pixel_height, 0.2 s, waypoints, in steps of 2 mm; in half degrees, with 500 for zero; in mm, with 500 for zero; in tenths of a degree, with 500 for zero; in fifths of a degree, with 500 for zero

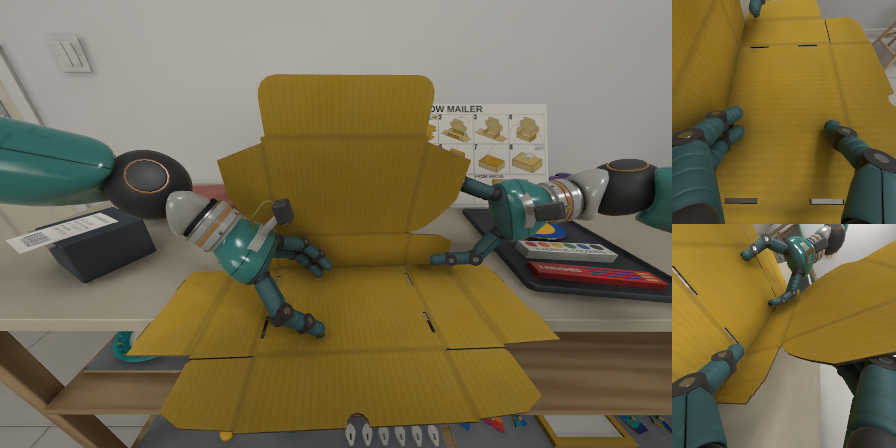R 153 169 312, -94 31 12, -25 -90 37, 90, tips 0 -54 146, 12 53 146, -12 53 147. L -27 239 240, 71 70 5, 0 7 -100, 90, tips 0 54 145, 12 -53 147, -12 -53 147. Base. Head 0 28. Camera 1060, 0 47 88, 100 0 0

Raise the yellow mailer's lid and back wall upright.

R437227447528489496501t500500500i500500501m500500500 L317298405499501501499t500500500i500500500m500500501 B500500500
